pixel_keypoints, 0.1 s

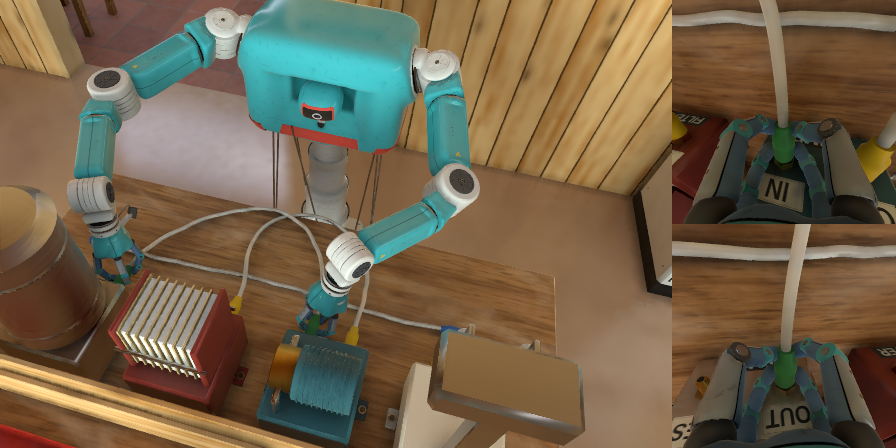R -471 110 1090, 3 78 62, 51 53 -68, 24, tips 0 -14 120, 18 0 122, 0 23 122, -19 0 122. L -45 209 1036, -33 70 63, 80 -14 58, 24, tips 0 16 121, 17 0 121, 0 -22 122, -21 0 122. Base. Camera 1011, 5 -62 -78

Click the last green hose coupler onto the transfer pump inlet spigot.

R269515494285571489287583498t500529477i454502445m500452445r546503449 L495600494482650490471656498t499467472i456499453m498548445r548499445
